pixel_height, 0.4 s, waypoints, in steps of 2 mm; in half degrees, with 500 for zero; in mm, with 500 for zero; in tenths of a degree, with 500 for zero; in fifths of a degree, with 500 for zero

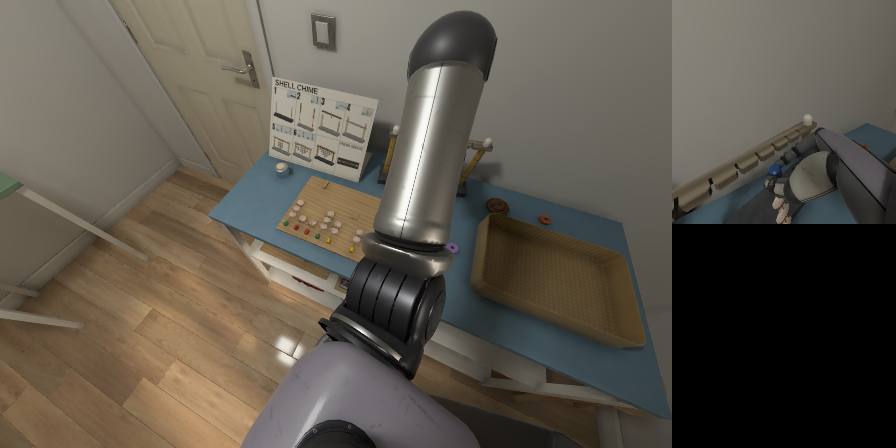R 326 461 571, -16 65 74, 97 -1 22, 6, tips 13 25 104, 13 50 106, 6 37 58, -8 35 51. Base. Head -55 58. Camera 1491, 0 85 53, 100 0 0

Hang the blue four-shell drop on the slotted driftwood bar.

R443145515504504501494t500503499i501495499m500500500r500500500 B500500500
